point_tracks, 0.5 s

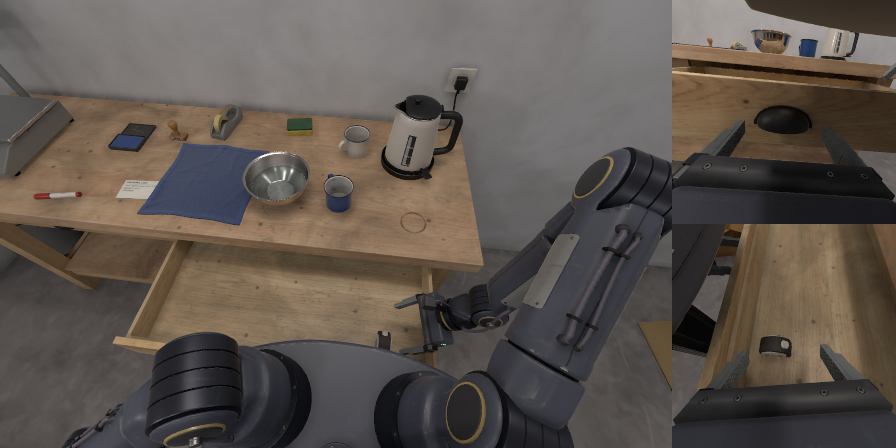R 169 263 739, -63 43 64, 0 -83 56, 102. L -161 416 728, 12 -77 63, 99 10 -7, 110. Camera 883, 0 -56 -83
0: (442.8, 316.0, 0.661)
1: (404.7, 352.7, 0.704)
2: (398.7, 303.1, 0.773)
10: (256.4, 450.2, 0.652)
11: (296.1, 393.4, 0.723)
12: (245.2, 386.0, 0.732)

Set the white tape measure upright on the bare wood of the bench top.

0: (439.6, 319.1, 0.670)
1: (403.9, 356.0, 0.715)
2: (397.2, 306.7, 0.783)
10: (256.4, 450.3, 0.653)
11: (296.0, 393.6, 0.724)
12: (245.2, 386.2, 0.733)
